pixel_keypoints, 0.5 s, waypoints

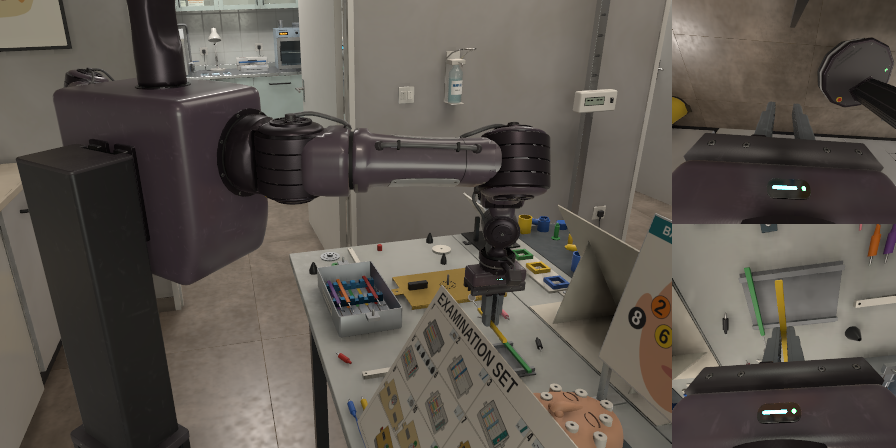R 320 197 1124, 2 92 39, -98 9 -15, 8. L -306 0 1465, 2 92 38, 19 37 -91, 24. Base. Camera 709, -3 -93 -38

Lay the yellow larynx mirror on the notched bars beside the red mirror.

R616536560615608561611613552 L382435501387503501387494501 B500500500
